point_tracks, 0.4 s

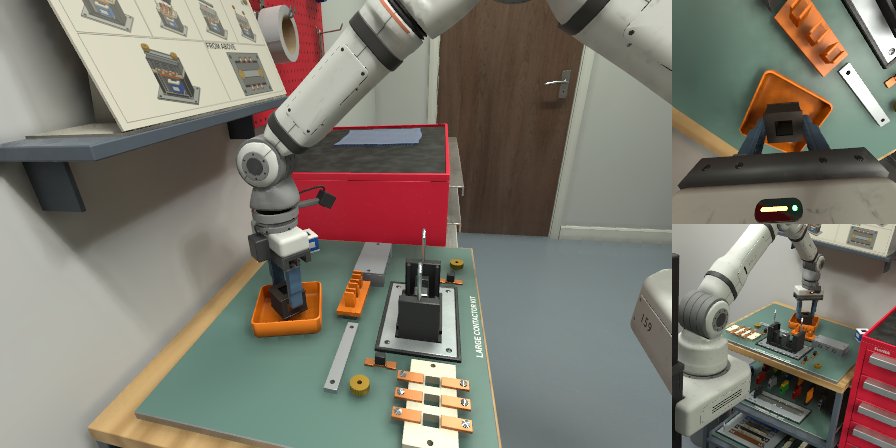R -82 113 599, 7 91 40, 57 29 -77, 49. Base. Camera 1199, -7 -91 -40
0: (276.5, 224.9, 0.551)
1: (276.9, 281.6, 0.626)
2: (296.1, 299.9, 0.572)
base: (0.000, 0.000, 0.000)

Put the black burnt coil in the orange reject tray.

0: (278.1, 232.0, 0.556)
1: (279.3, 288.4, 0.627)
2: (296.2, 304.9, 0.580)
